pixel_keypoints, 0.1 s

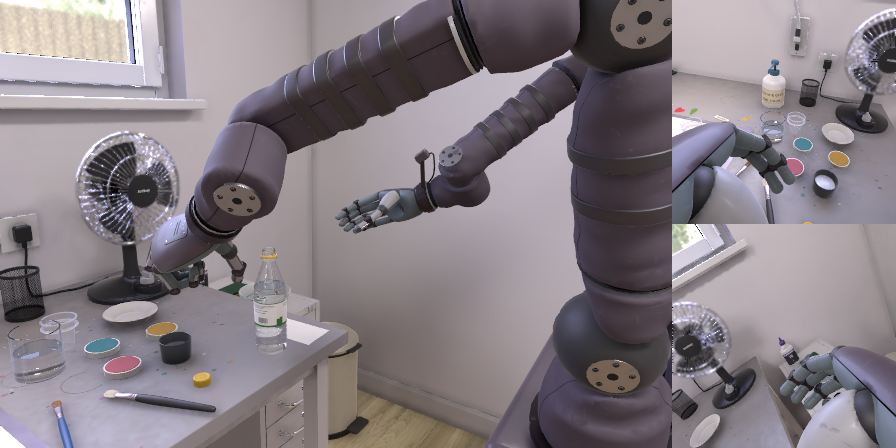R 32 -4 1010, -86 49 -18, -29 -17 94, 100, tips 15 -16 140, 21 100 141, 4 99 140, -12 100 136, -27 102 120. L -178 73 682, 9 61 79, 99 0 -12, 59, tips 15 -5 139, 24 -79 140, 6 -79 140, -9 -32 70, -22 -32 63. Camera 452, 1 -97 -23

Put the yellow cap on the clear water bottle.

R545479499511531494489515486t500500500i500500499m500500500r500500500l500500500 L343515583394605546342599554t500501500i500500500m500500500r500500499l500500500
